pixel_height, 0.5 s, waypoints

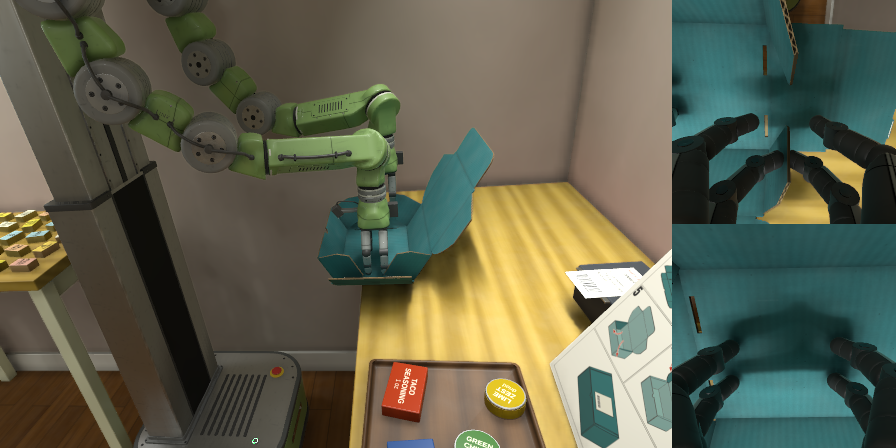R 41 504 824, 0 100 0, 10 0 100, 80, tips 18 -47 146, 18 49 146, -18 49 146, -18 -52 146. L 85 452 1011, 0 100 0, 11 0 99, 44, tips 18 30 146, 18 -30 146, -18 -6 144, -18 8 145. Base. Camera 521, -5 44 89, 99 10 0

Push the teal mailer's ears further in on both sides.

R372233085500500500470t500510501i500480501m500479501r500524501 L377209047500500500501t500500500i500500500m500512495r500487494 B500500500
